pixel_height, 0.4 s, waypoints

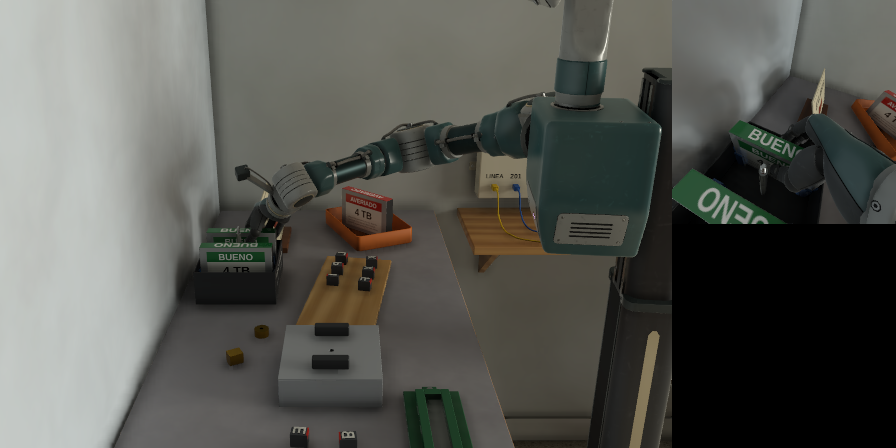R -195 607 1429, -47 88 -3, -7 -1 100, 20, tips 17 28 124, 23 63 125, 5 62 125, -13 61 121, -28 59 110. Base. Camera 690, 0 37 93, 100 1 0

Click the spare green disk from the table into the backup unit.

R246238094501501500505t500497500i501503500m500502500r500503500l500504500 B500500500
